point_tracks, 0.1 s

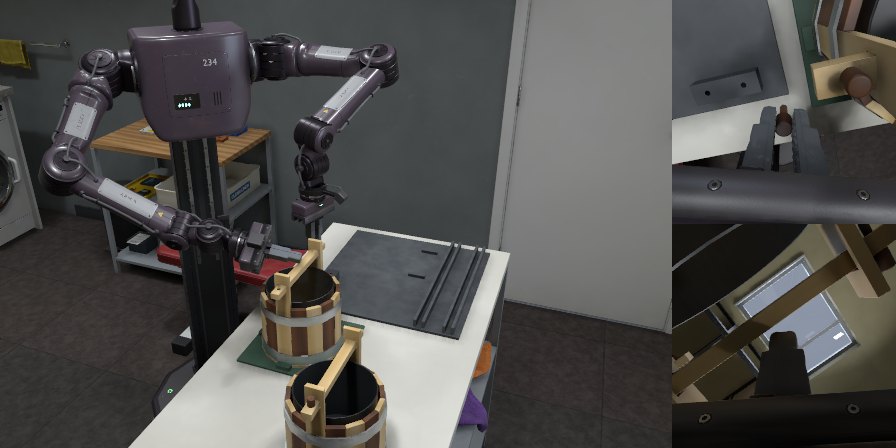R -92 77 1433, 97 23 -9, 24 -82 52, 0. L -55 43 1578, 1 89 45, -64 35 -68, 12. Base. Camera 1778, -1 -89 -45
0: (245.7, 244.3, 1.444)
1: (294.1, 260.0, 1.428)
2: (296.5, 252.7, 1.438)
10: (311.9, 196.8, 1.525)
11: (309.1, 242.1, 1.567)
12: (317.6, 237.5, 1.589)
base: (0.000, 0.000, 0.000)

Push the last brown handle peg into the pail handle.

0: (245.8, 244.1, 1.444)
1: (294.2, 259.8, 1.428)
2: (296.6, 252.4, 1.439)
10: (307.4, 180.6, 1.472)
11: (305.7, 226.9, 1.520)
12: (312.2, 224.3, 1.532)
